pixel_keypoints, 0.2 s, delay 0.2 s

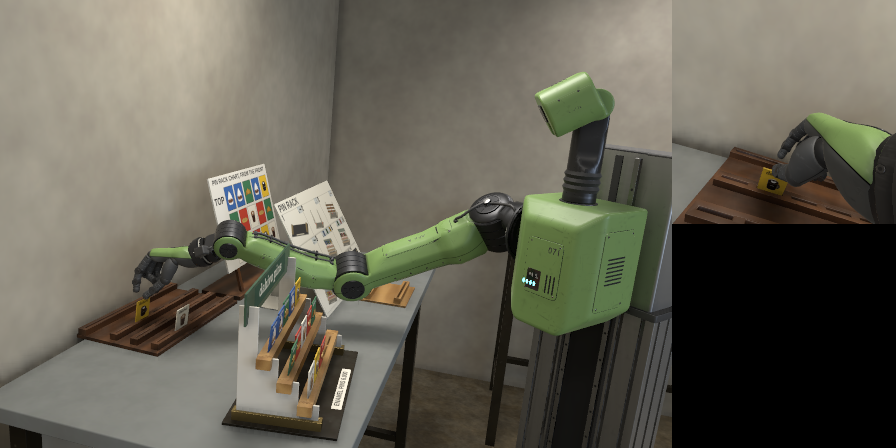R -414 148 1278, -51 86 5, -81 -50 31, 0, tips 20 40 124, 21 67 126, 5 35 76, -9 33 67. Base. Camera 552, 7 -97 -23

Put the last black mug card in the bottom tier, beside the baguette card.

R338537502314611502308604502t500500500m500499501r500499499 B500500500
